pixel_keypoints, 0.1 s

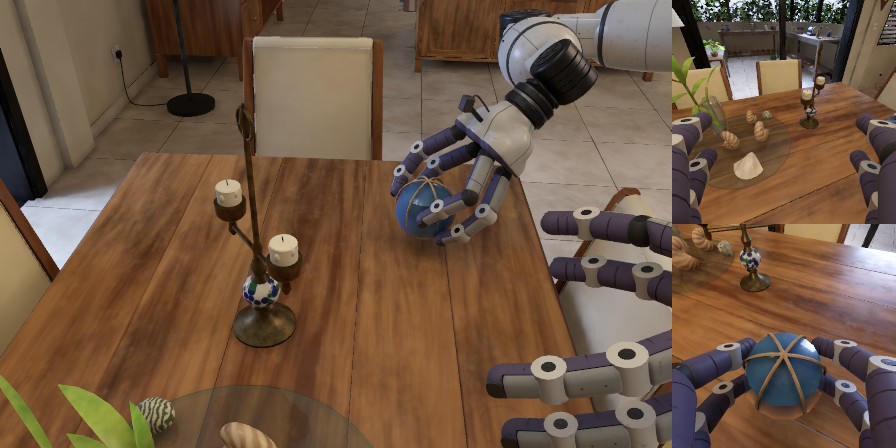R 158 -27 1094, -70 70 18, -35 -54 76, 77, tips 30 -51 233, 29 51 234, -29 60 234, -29 -60 234. L 196 85 558, -85 5 53, 43 -52 74, 202, tips 29 117 235, 29 -117 234, -29 -117 234, -29 117 234. Camera 707, 0 -81 -58

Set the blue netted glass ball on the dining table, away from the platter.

R638398536601484545582450532t499513497i500479495m500472495r500530495 L855639501725536501685765500
